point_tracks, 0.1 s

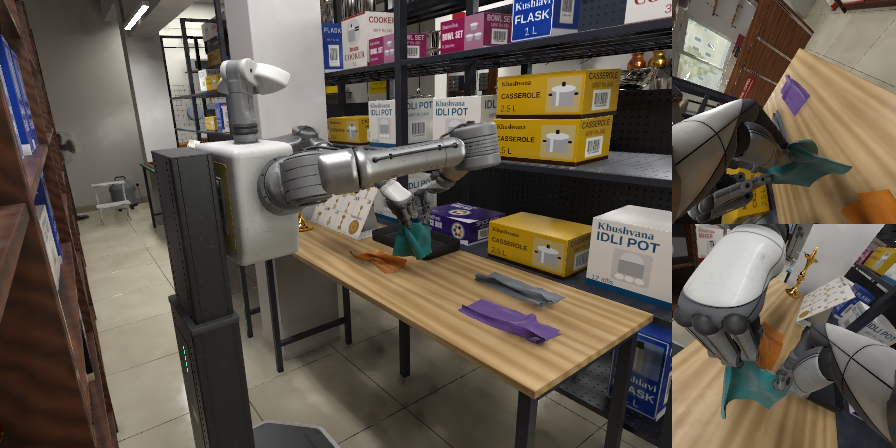R 290 -13 1425, -6 98 21, -51 -21 83, 0, tips 17 41 135, 18 56 136, 7 48 68, -11 47 60. L 231 1 1388, 38 81 45, -54 -20 82, 0, tips 17 -43 136, 17 -60 136, 7 -48 69, -11 -46 61. Base. Camera 597, -6 -96 -28
0: (425.6, 183.4, 1.400)
1: (423.7, 219.7, 1.416)
2: (419.7, 218.5, 1.433)
3: (0.017, 0.041, 0.135)
4: (0.018, 0.056, 0.136)
5: (0.007, 0.048, 0.068)
6: (-0.011, 0.047, 0.060)
10: (394.2, 192.2, 1.333)
11: (403.6, 222.6, 1.396)
12: (407.8, 223.8, 1.380)
13: (0.017, -0.043, 0.136)
14: (0.017, -0.060, 0.136)
15: (0.007, -0.048, 0.069)
16: (-0.011, -0.046, 0.061)
base: (0.000, 0.000, 0.000)

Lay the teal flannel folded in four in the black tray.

0: (420.0, 182.1, 1.419)
1: (418.9, 217.8, 1.438)
2: (415.0, 216.6, 1.454)
3: (0.019, 0.062, 0.127)
4: (0.022, 0.035, 0.127)
10: (389.0, 191.4, 1.353)
11: (399.1, 220.7, 1.417)
12: (403.1, 222.0, 1.401)
13: (0.018, -0.056, 0.132)
14: (0.019, -0.050, 0.133)
